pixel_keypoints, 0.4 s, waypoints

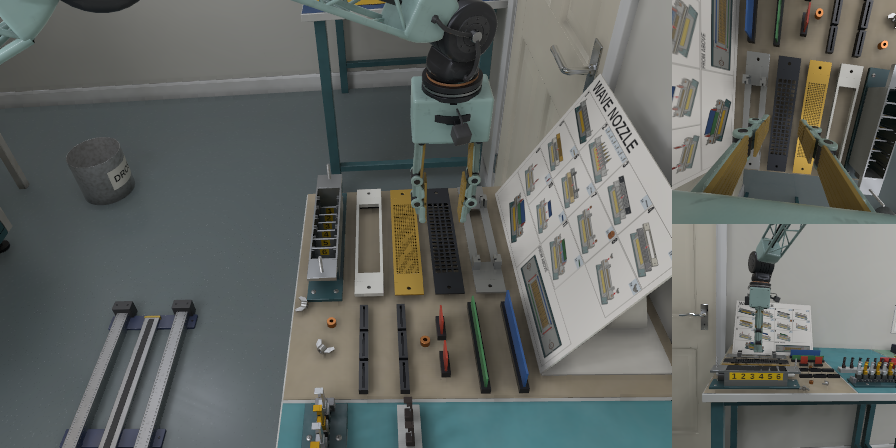R 192 -31 1020, 7 74 67, -100 1 9, 57. Camera 766, -9 -74 -67

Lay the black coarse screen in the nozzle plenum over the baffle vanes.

R608427537626502534584505534
